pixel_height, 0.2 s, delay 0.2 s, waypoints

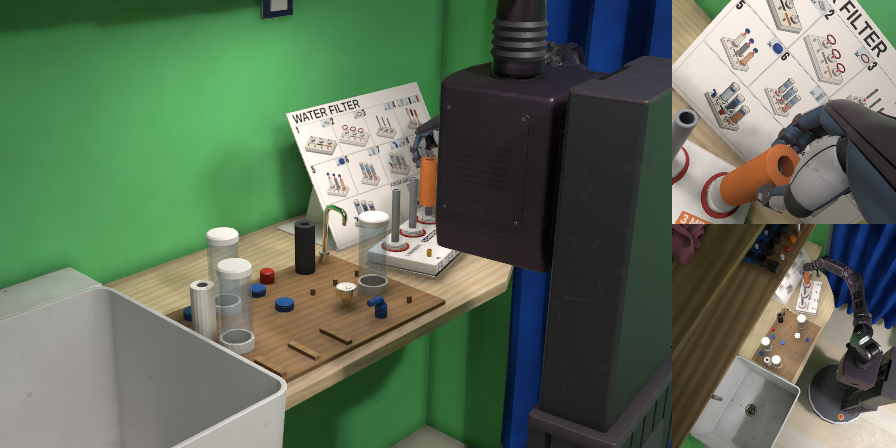R 195 572 1818, 0 100 0, -82 0 58, 31, tips 13 17 104, 21 60 105, 4 61 105, -9 34 48, -18 34 43. Base. Camera 733, 0 36 93, 100 0 0

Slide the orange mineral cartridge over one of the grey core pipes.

R428174135500500500485t502521495i499489497m500489496r500500501l500500500 B500500500
